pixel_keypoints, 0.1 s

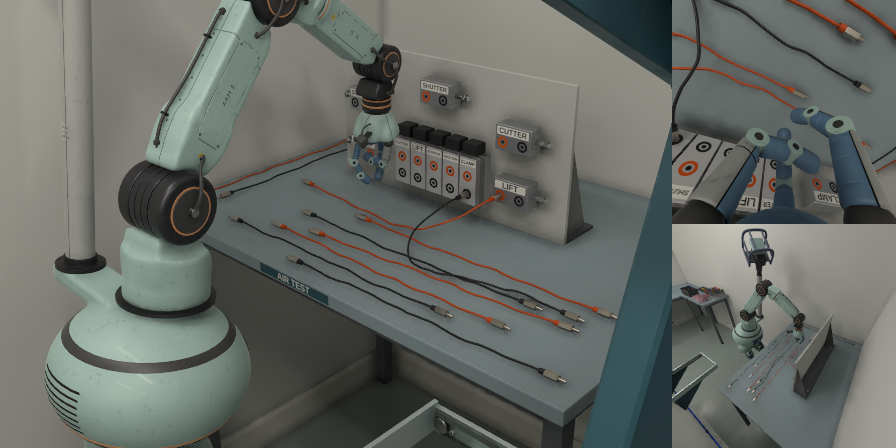R 84 -99 1774, 1 89 46, -63 -35 69, 26, tips 0 29 102, 15 9 146, -15 9 146. Base. Camera 778, -4 -90 -43

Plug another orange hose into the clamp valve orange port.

R535359509542443510529434507t500500499i500500500m500500500 B500500500
